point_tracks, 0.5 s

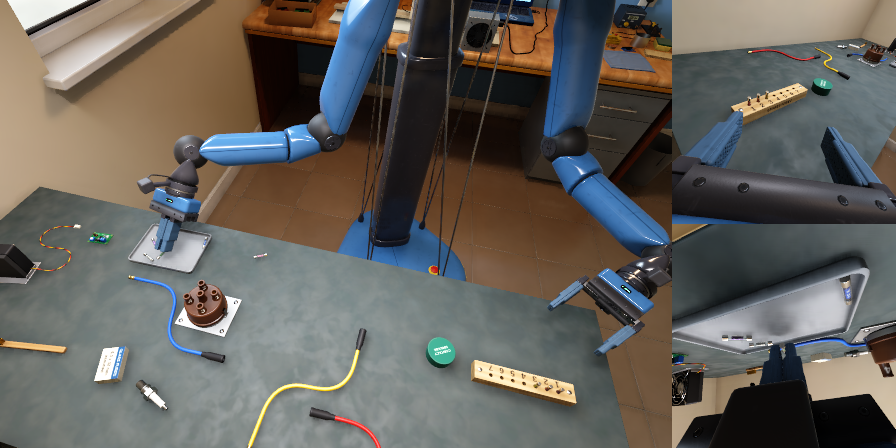R -396 49 829, -32 94 9, 91 33 -24, 6. L 463 196 689, -82 56 -7, -50 -66 55, 94. Base. Camera 708, 3 -66 -75
0: (177.9, 194.8, 0.817)
1: (158.9, 242.4, 0.832)
2: (167.7, 246.2, 0.825)
10: (624.7, 288.9, 0.697)
11: (551.9, 301.7, 0.720)
12: (604.1, 350.7, 0.657)
base: (0.000, 0.000, 0.000)

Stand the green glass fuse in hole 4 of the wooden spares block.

0: (189.2, 169.9, 0.731)
1: (172.7, 226.2, 0.739)
2: (186.2, 228.3, 0.747)
10: (624.8, 288.9, 0.698)
11: (552.0, 301.7, 0.721)
12: (604.2, 350.6, 0.657)
